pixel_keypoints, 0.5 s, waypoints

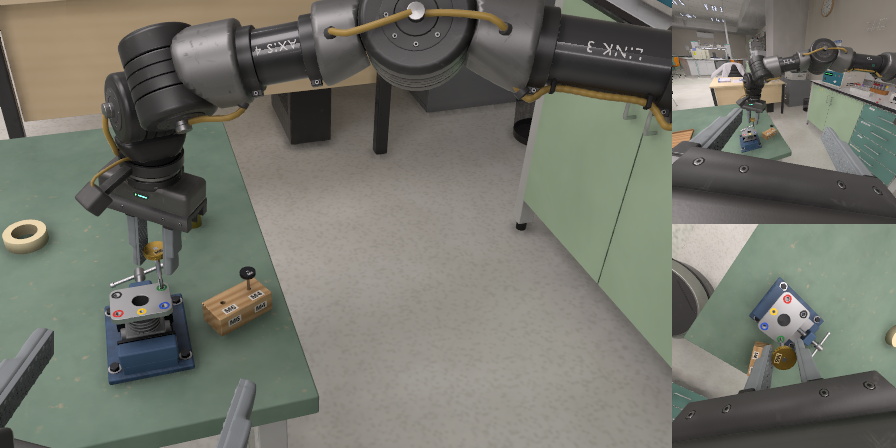R -216 40 875, -12 79 60, -94 -28 19, 30. L -113 89 418, 13 -52 84, 97 25 0, 110. Camera 686, 2 -81 -59

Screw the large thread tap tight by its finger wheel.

R317425501330564492311534510 L205921502
